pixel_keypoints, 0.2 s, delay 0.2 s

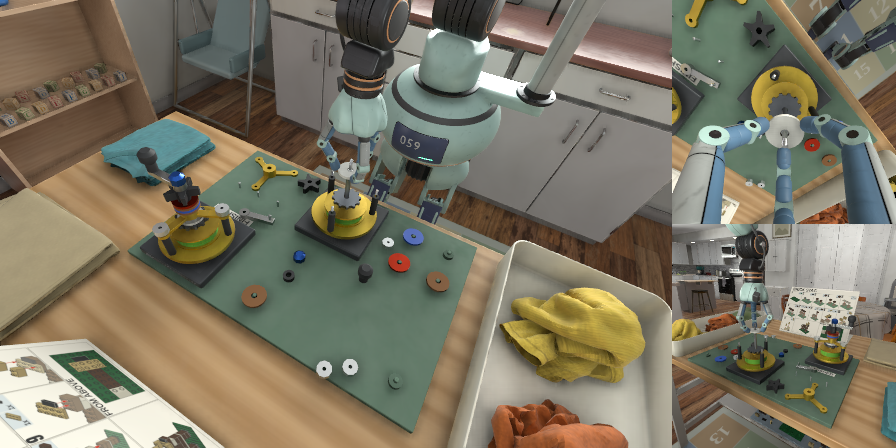R 27 -106 607, -8 66 75, 97 24 -10, 39, tips 0 -28 147, 25 15 146, -23 13 147. Base. Camera 553, 8 -66 -75

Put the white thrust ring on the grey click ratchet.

R519360560500435550522443553t500505498i494497498m507497498 B500500500
